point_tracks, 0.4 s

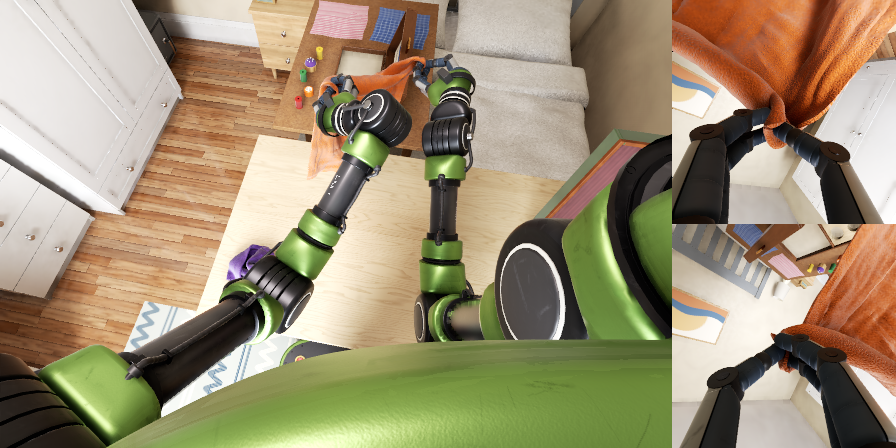R 207 -361 739, -26 -71 66, -77 56 30, 0, tips 0 -7 144, 12 -1 146, -12 5 147. L -15 -295 715, -15 -68 71, -85 46 25, 0, tips 0 -4 141, 12 -20 145, -12 -20 145. Base. Head -15 66. Camera 1027, 0 -40 -91
0: (450.7, 89.0, 0.661)
1: (428.4, 63.3, 0.737)
2: (421.0, 69.4, 0.742)
3: (0.000, -0.007, 0.144)
4: (0.012, -0.001, 0.146)
5: (-0.012, 0.005, 0.147)
10: (336.7, 114.2, 0.630)
11: (324.5, 92.8, 0.718)
12: (332.1, 87.8, 0.713)
13: (0.000, -0.004, 0.141)
14: (0.012, -0.020, 0.145)
15: (-0.012, -0.020, 0.145)
base: (0.000, 0.000, 0.000)
head: (-0.261, 1.152)

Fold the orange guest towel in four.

0: (450.8, 89.0, 0.661)
1: (428.5, 63.3, 0.736)
2: (421.0, 69.4, 0.742)
3: (0.000, 0.020, 0.127)
4: (0.012, -0.022, 0.133)
5: (-0.012, -0.019, 0.134)
10: (336.8, 114.2, 0.630)
11: (324.5, 92.8, 0.718)
12: (332.1, 87.8, 0.713)
13: (0.000, -0.023, 0.129)
14: (0.012, -0.001, 0.138)
15: (-0.012, -0.002, 0.139)
